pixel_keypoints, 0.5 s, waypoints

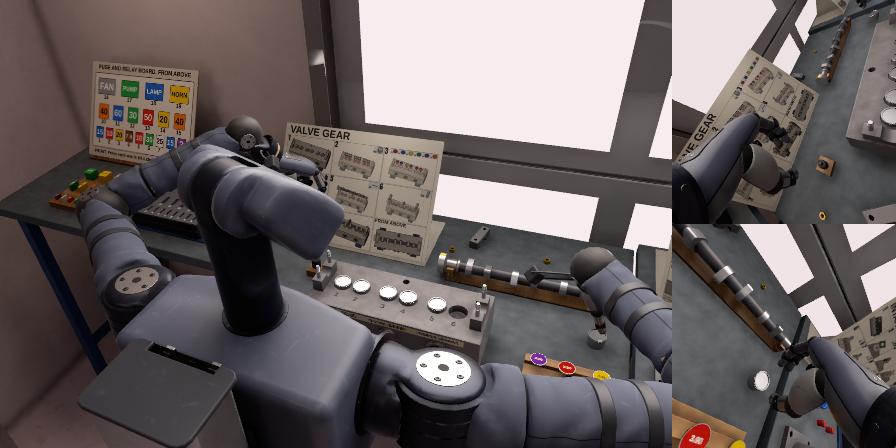R 511 178 1055, 33 83 45, 42 -55 72, 42, tips 14 18 124, 24 75 125, 6 76 125, -10 40 66, -21 39 59. L -69 -47 1236, 8 81 58, -90 31 -31, 40, tips 14 -19 124, 24 -75 125, 6 -74 125, -10 -40 66, -21 -39 60. Base. Camera 874, -8 -81 -58

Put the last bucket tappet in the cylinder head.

R751588524757677521759641524t500500500r500500500l500500500 L462397500455474499482461501t500500500i500500500m500500500r500500500l500500500
